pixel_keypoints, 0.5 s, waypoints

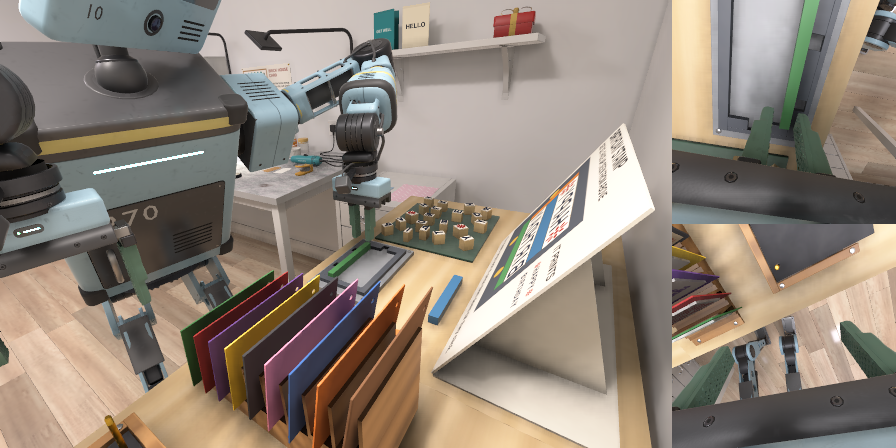R -264 96 329, 6 91 41, -74 32 -59, 110. L 57 19 687, 8 91 40, -79 -19 59, 23. Base. Camera 366, -7 -91 -41

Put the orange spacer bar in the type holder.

R186477499311598498155693498 L538458326537548340547562310 B499500500
